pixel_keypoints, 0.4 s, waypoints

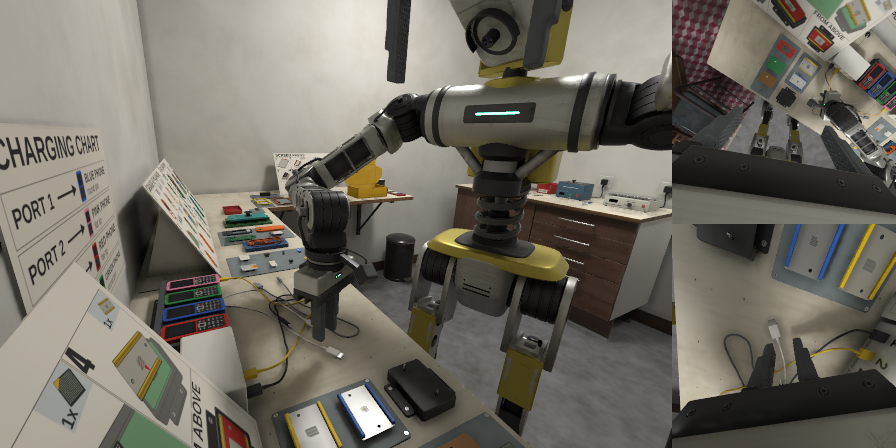R -19 180 520, -3 96 28, -54 22 -82, 26. L 106 -144 264, -2 96 28, -73 -21 65, 110. Base. Camera 380, 2 -96 -28

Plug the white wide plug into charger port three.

R498563526503646525490666525 L639083501 B500500500
